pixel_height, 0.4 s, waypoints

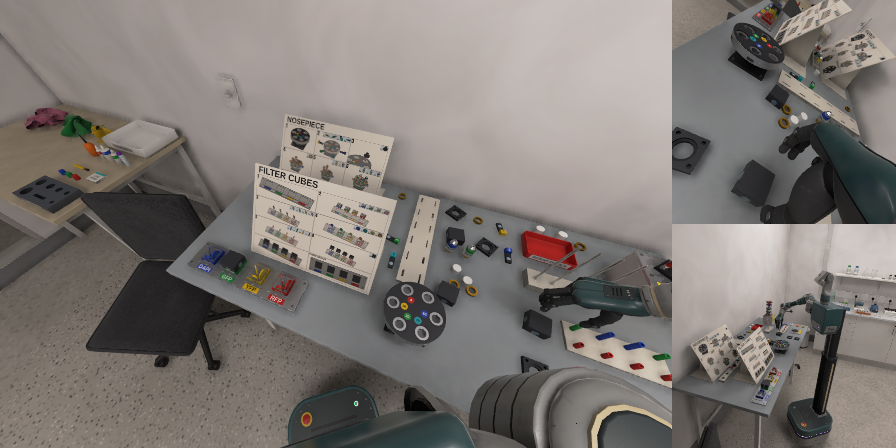R 552 572 180, 0 100 -1, -84 0 54, 66, tips 15 6 124, 24 87 126, 6 87 125, -10 41 66, -21 39 60. Base. Head -14 51. Camera 675, 0 78 63, 100 1 0

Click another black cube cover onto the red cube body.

R539322024500500499500t500500500i500500500m500500500r500500500l500500500 B500500500
